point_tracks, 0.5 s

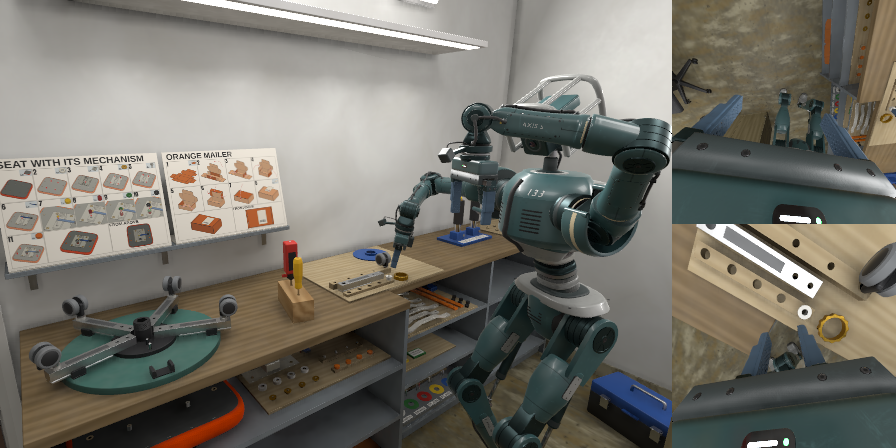R 218 143 1534, -22 93 29, 18 -25 95, 38. L 302 -24 927, -1 97 25, -27 -24 93, 110. Base. Camera 1408, 1 -97 -25
0: (401.8, 231.7, 1.499)
1: (392.8, 264.0, 1.507)
2: (393.6, 258.7, 1.561)
10: (473.6, 158.7, 0.897)
11: (453.2, 206.3, 0.988)
12: (486.2, 218.9, 0.866)
base: (0.000, 0.000, 0.000)

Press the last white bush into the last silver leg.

0: (395.6, 234.2, 1.525)
1: (383.1, 263.0, 1.560)
2: (393.4, 259.7, 1.596)
10: (473.5, 158.6, 0.897)
11: (453.2, 206.2, 0.988)
12: (486.1, 218.9, 0.867)
